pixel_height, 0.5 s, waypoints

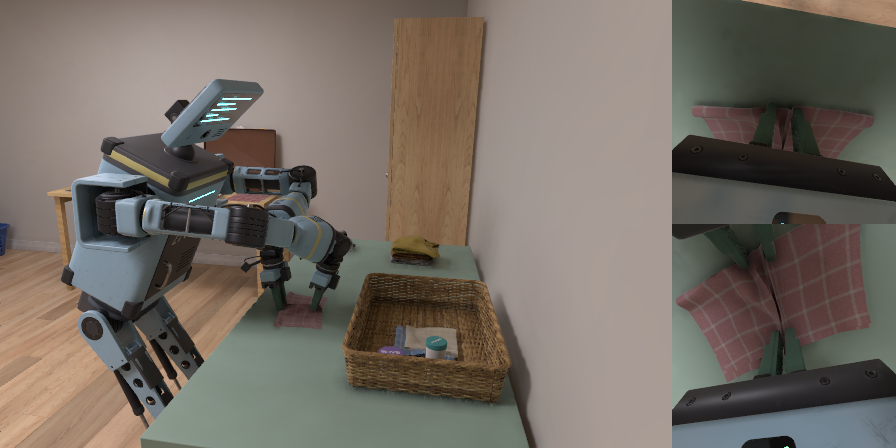R -55 602 1338, -27 96 7, 26 1 96, 6. L -157 607 1355, 18 98 -6, 27 1 96, 21. Base. Camera 622, 0 25 97, 100 -1 0

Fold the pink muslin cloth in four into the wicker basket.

R314305021499500500501 L281304012500501500489 B500500500
